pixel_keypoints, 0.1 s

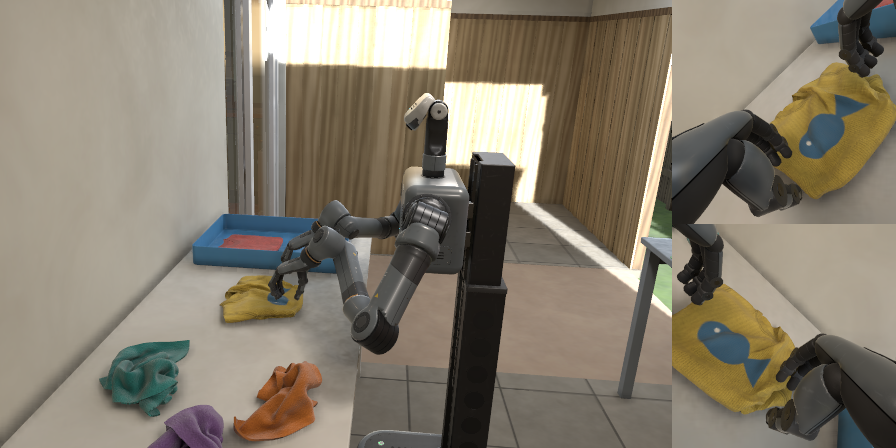R -126 148 1921, -12 95 29, -99 -8 -12, 33, tips 17 22 124, 26 72 125, 6 72 125, -15 72 121. L -140 206 1743, -11 94 32, 95 19 -23, 34, tips 17 -22 124, 26 -72 125, 6 -72 125, -15 -72 121. Base. Camera 1605, 3 -95 -30

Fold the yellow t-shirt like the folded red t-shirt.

R456509504463561504444560505t500500500i500500500m500500500r500500500 L445543495453603494433597494t500500500i500500500m500500500r500500500 B500500500
